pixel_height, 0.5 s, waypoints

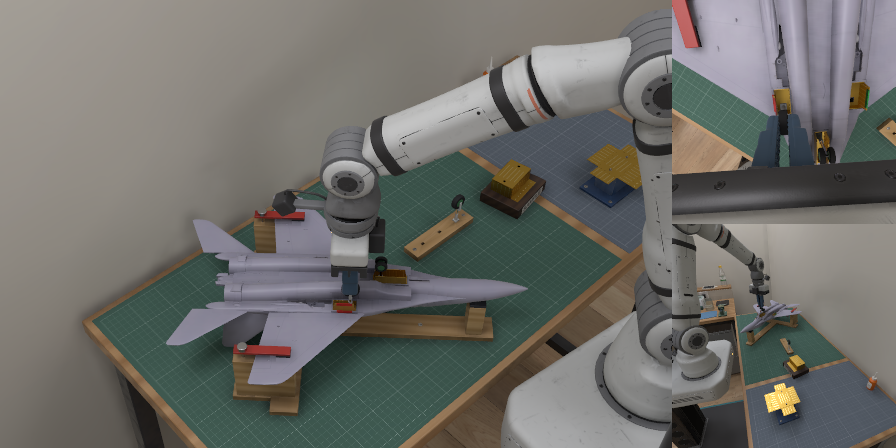R 18 977 838, 0 100 1, 5 -1 100, 8. Camera 1131, 0 72 70, 100 0 0

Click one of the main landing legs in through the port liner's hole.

R349290135500500500492
